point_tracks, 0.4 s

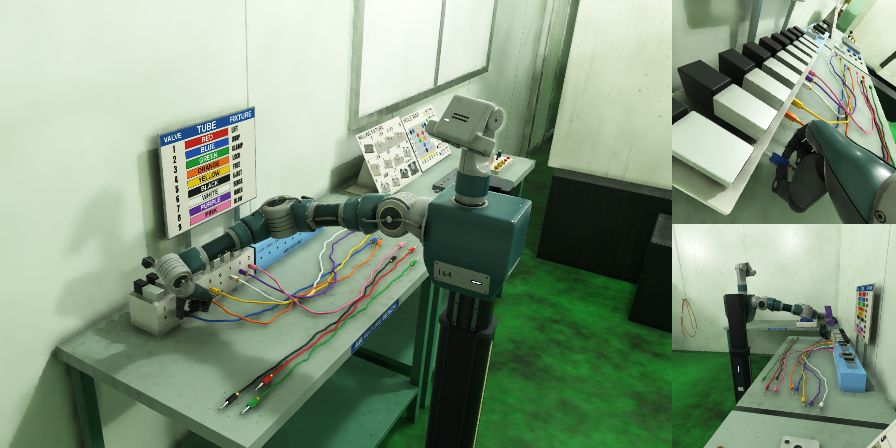R -408 256 1652, -22 88 42, 48 -28 83, 2, tips 19 34 107, 18 57 109, 6 45 63, -11 43 56, -22 42 51. Base. Camera 979, 4 -91 -42
0: (192.6, 278.9, 1.602)
1: (184.8, 317.1, 1.643)
2: (190.2, 313.8, 1.662)
3: (0.019, 0.034, 0.107)
4: (0.018, 0.057, 0.109)
5: (0.006, 0.045, 0.063)
6: (-0.011, 0.043, 0.056)
7: (-0.022, 0.042, 0.051)
base: (0.000, 0.000, 0.000)

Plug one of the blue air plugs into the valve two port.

0: (186.8, 276.4, 1.612)
1: (179.4, 314.2, 1.654)
2: (184.3, 311.3, 1.671)
3: (0.020, 0.051, 0.097)
4: (0.022, 0.040, 0.097)
base: (0.000, 0.000, 0.001)
